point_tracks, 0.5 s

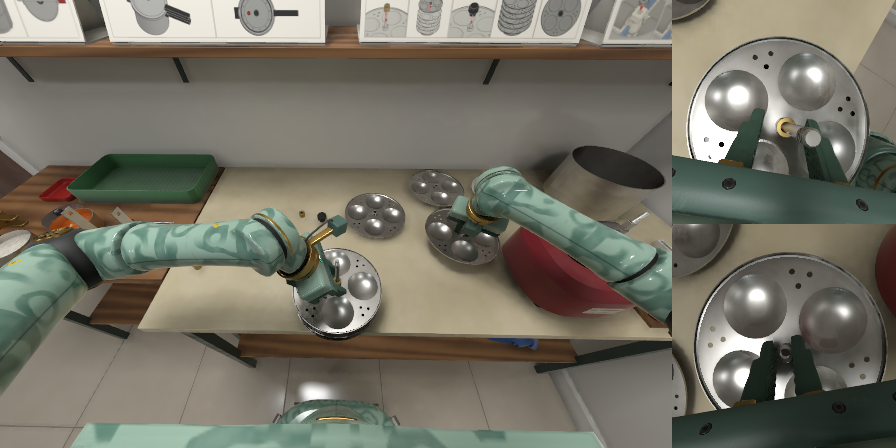R 342 16 601, 19 36 91, 85 41 -34, 16. L 0 117 463, 45 45 77, 31 73 -61, 39. Base. Camera 541, 0 -64 -77
0: (480.4, 210.8, 0.491)
1: (455.5, 226.3, 0.607)
2: (469.6, 231.9, 0.594)
10: (302.4, 261.3, 0.371)
11: (339.7, 292.9, 0.445)
12: (330.6, 267.4, 0.481)
base: (0.000, 0.000, 0.000)

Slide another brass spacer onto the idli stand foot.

0: (473.6, 206.6, 0.458)
1: (449.8, 224.7, 0.572)
2: (458.0, 227.4, 0.567)
10: (273.9, 258.2, 0.353)
11: (317.6, 290.2, 0.430)
12: (308.1, 264.8, 0.465)
